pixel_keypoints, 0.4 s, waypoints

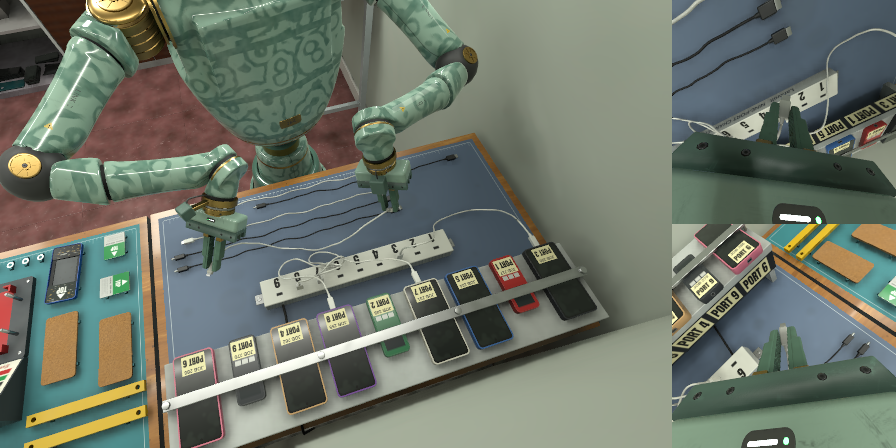R -264 84 744, -22 93 31, -95 -28 16, 11. L 127 -44 820, 26 66 70, 90 10 -43, 15. Base. Camera 832, -1 -47 -88

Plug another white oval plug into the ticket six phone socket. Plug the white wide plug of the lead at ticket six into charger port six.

R345503460359587461350587455 L511424499525493478517496464 B500500500
